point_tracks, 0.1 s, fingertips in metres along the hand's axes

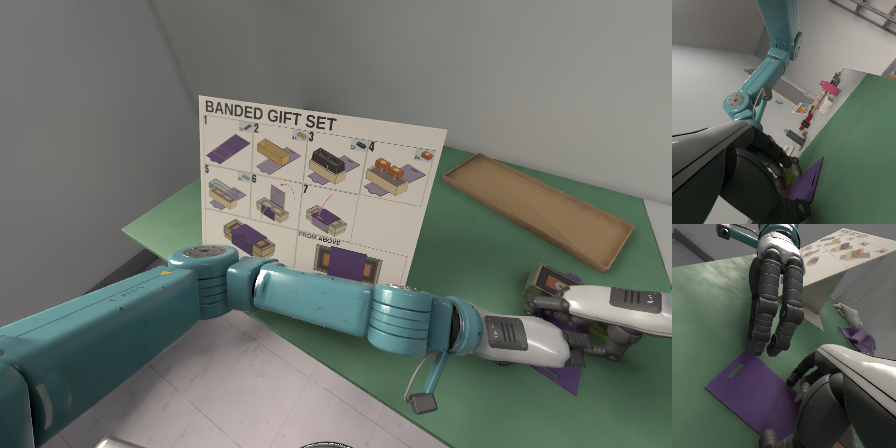R 349 172 398, 1 68 73, -75 -47 46, 39, tips 15 10 114, 15 83 114, 6 44 71. L 276 178 352, 64 43 64, -76 26 59, 42, tips 16 -18 125, 21 -75 126, 4 -75 126. Base. Camera 415, 0 -67 -74
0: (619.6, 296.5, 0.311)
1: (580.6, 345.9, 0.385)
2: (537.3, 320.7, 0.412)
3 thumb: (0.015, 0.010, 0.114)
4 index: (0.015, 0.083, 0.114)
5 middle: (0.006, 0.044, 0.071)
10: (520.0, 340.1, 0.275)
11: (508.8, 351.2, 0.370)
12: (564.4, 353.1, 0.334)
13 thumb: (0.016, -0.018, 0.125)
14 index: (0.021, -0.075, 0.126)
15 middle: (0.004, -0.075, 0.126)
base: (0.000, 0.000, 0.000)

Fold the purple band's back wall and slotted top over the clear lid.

0: (622.8, 291.1, 0.313)
1: (577.3, 342.0, 0.386)
2: (544.7, 323.3, 0.406)
3 thumb: (0.015, 0.016, 0.112)
4 index: (0.016, 0.076, 0.112)
5 middle: (0.006, 0.044, 0.069)
10: (520.1, 340.0, 0.275)
11: (509.1, 351.1, 0.370)
12: (564.2, 353.0, 0.334)
